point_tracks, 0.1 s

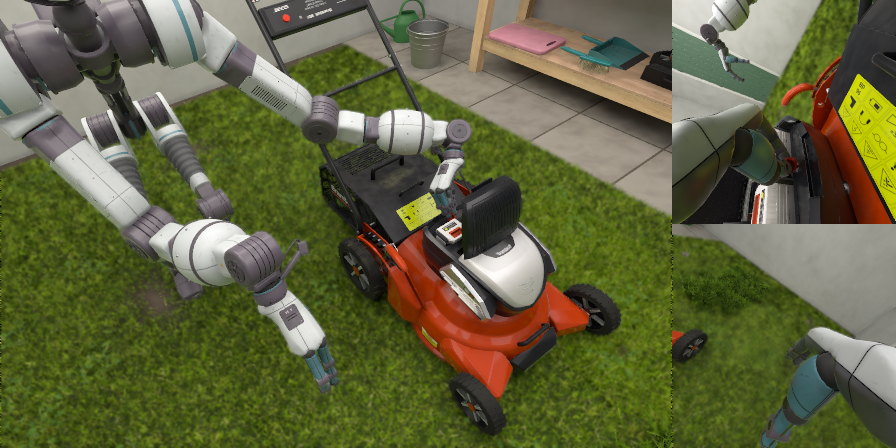R -52 274 829, 9 68 72, 54 57 -61, 119, tips 21 -14 152, 30 130 154, 6 130 155. L 379 -40 1297, 36 89 28, 69 -46 56, 0, tips 19 -49 153, 25 -68 154, 9 -56 79. Camera 1334, -9 -68 -72
0: (301.6, 324.4, 0.742)
1: (294.6, 328.4, 0.872)
2: (328.0, 379.6, 0.787)
3: (0.021, -0.014, 0.152)
4: (0.030, 0.130, 0.154)
5: (0.006, 0.130, 0.155)
10: (439.1, 177.5, 1.263)
11: (451.2, 209.6, 1.303)
12: (448.0, 212.2, 1.292)
13: (0.019, -0.049, 0.153)
14: (0.025, -0.068, 0.154)
15: (0.009, -0.056, 0.079)

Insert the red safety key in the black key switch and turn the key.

0: (301.9, 324.4, 0.743)
1: (294.8, 328.5, 0.872)
2: (328.3, 379.6, 0.787)
10: (439.1, 178.4, 1.266)
11: (451.1, 210.4, 1.306)
12: (447.8, 213.2, 1.294)
13: (0.024, -0.062, 0.148)
14: (0.026, -0.058, 0.151)
